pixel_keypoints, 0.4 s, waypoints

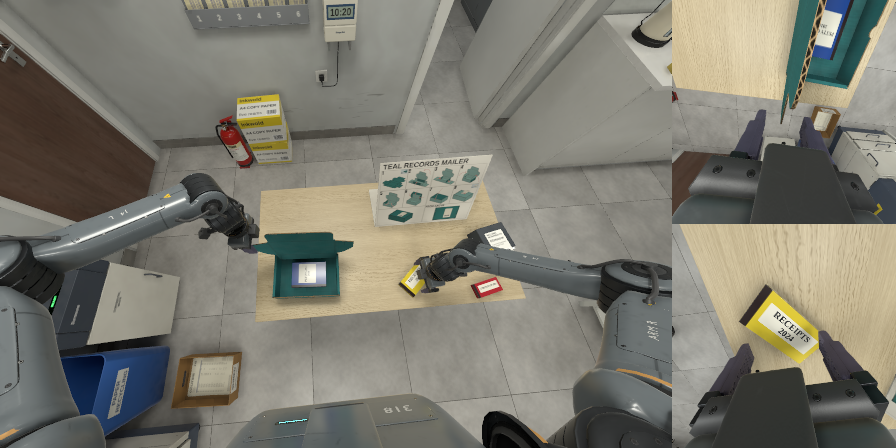R 331 203 863, 0 36 93, -14 -92 36, 94. L -272 60 735, 0 39 92, 4 92 -39, 50. Base. Camera 1745, 0 -36 -93

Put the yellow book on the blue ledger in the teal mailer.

R596569512576596516590560506 L402505500 B500500500
